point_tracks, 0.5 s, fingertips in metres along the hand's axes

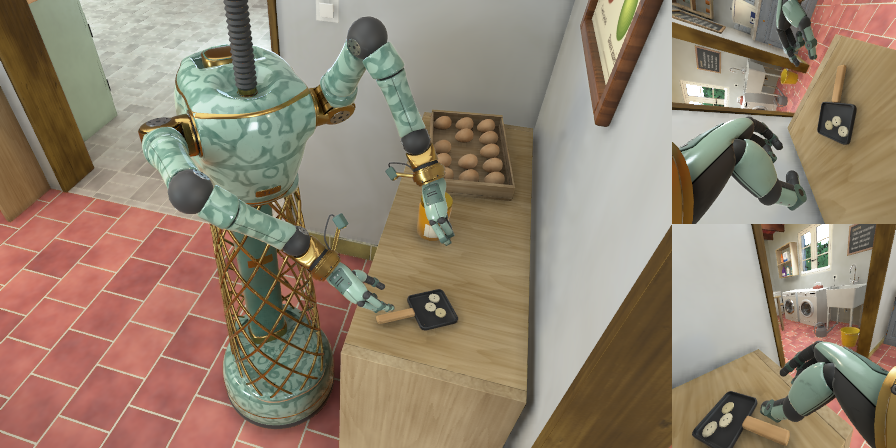R 93 138 940, 77 30 56, 26 65 -71, 26, tips 13 13 105, 13 65 106, 5 37 62. L 227 20 998, 50 66 57, 5 -67 74, 21, tips 13 -16 90, 14 -63 91, 5 -37 62. Camera 841, 0 -74 -68
0: (335.0, 280.7, 0.872)
1: (379.6, 286.5, 0.956)
2: (387.6, 304.5, 0.923)
3 thumb: (0.013, 0.013, 0.105)
4 index: (0.013, 0.065, 0.106)
5 middle: (0.005, 0.037, 0.062)
10: (423.8, 192.0, 0.930)
11: (445.9, 226.1, 1.013)
12: (448.3, 240.1, 0.983)
13 thumb: (0.013, -0.016, 0.090)
14 index: (0.014, -0.063, 0.091)
15 middle: (0.005, -0.037, 0.062)

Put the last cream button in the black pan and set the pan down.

0: (335.7, 280.7, 0.873)
1: (380.2, 286.6, 0.956)
2: (388.1, 304.5, 0.924)
3 thumb: (0.012, 0.013, 0.105)
4 index: (0.013, 0.066, 0.105)
10: (424.4, 192.0, 0.930)
11: (446.5, 226.0, 1.014)
12: (448.9, 240.1, 0.983)
